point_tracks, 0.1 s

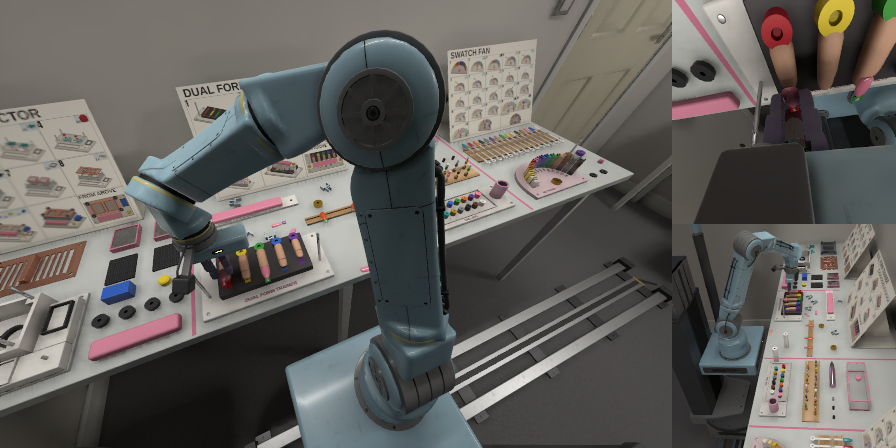R -236 95 491, 5 75 66, 93 -28 25, 16. Base. Camera 502, 0 -66 -75
0: (189.5, 225.9, 0.412)
1: (206.5, 273.8, 0.487)
2: (225.3, 267.9, 0.496)
base: (0.000, 0.000, 0.000)

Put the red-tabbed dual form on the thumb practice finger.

0: (191.6, 228.0, 0.417)
1: (208.9, 274.5, 0.492)
2: (225.0, 269.5, 0.500)
